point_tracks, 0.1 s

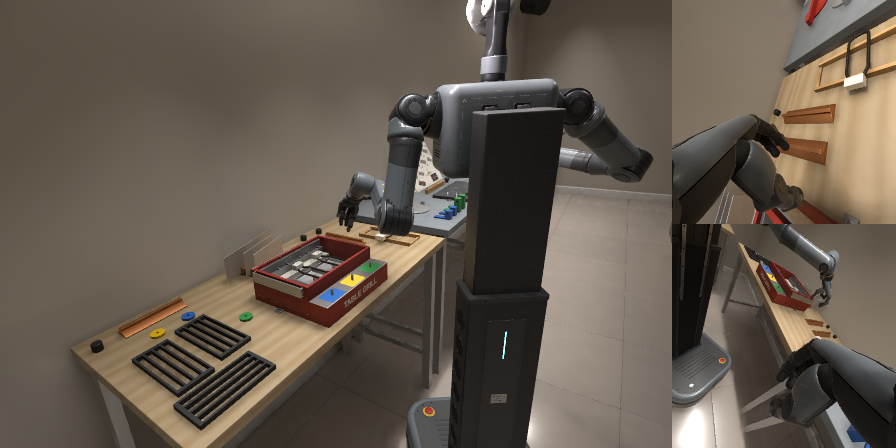R 695 -58 1501, 5 94 33, -100 8 -6, 25, tips 17 26 124, 25 68 124, 6 68 124, -13 41 67. L 42 5 1504, -22 94 25, 24 30 -92, 55, tips 17 -11 123, 27 -82 125, 6 -82 125, -13 -40 66. Base. Camera 656, -6 -94 -33
0: (511.1, 179.4, 1.462)
1: (513.4, 208.2, 1.503)
2: (502.6, 209.1, 1.500)
3: (0.017, 0.026, 0.124)
4: (0.025, 0.068, 0.124)
5: (0.006, 0.068, 0.124)
6: (-0.013, 0.041, 0.067)
10: (352.3, 195.6, 1.473)
11: (347.9, 227.2, 1.469)
12: (343.0, 221.5, 1.538)
13: (0.017, -0.011, 0.123)
14: (0.027, -0.082, 0.125)
15: (0.006, -0.082, 0.125)
16: (-0.013, -0.040, 0.066)
base: (0.000, 0.000, 0.000)

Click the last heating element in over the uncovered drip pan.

0: (511.0, 179.3, 1.462)
1: (513.2, 208.2, 1.503)
2: (502.5, 209.1, 1.500)
4: (0.026, 0.068, 0.124)
10: (359.9, 193.8, 1.512)
11: (357.4, 224.7, 1.505)
12: (349.6, 219.7, 1.571)
14: (0.026, -0.082, 0.125)
